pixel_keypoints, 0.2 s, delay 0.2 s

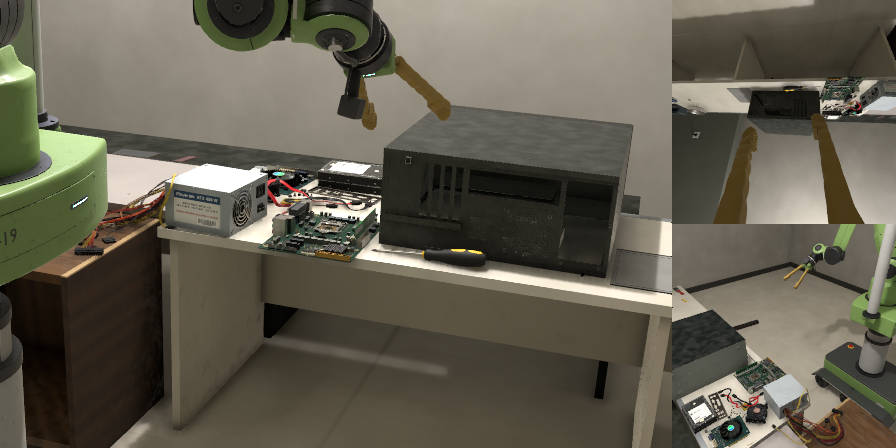R 91 -145 1262, 35 35 87, -94 9 34, 83. Camera 607, 4 -95 -32

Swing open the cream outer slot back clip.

R533252547575317552544334531
